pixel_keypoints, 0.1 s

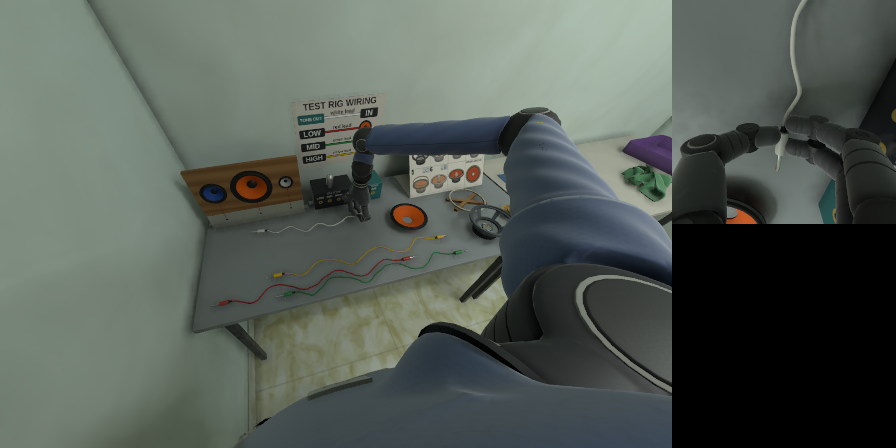R 100 -38 1026, 2 64 77, -45 -68 58, 4, tips 0 -15 157, 15 10 160, -15 12 160. Base. Head -25 48. Camera 767, 0 -67 -74

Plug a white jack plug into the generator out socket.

R527453497525484500524481492t500517490i500486492m500485492 B500500500 E501500
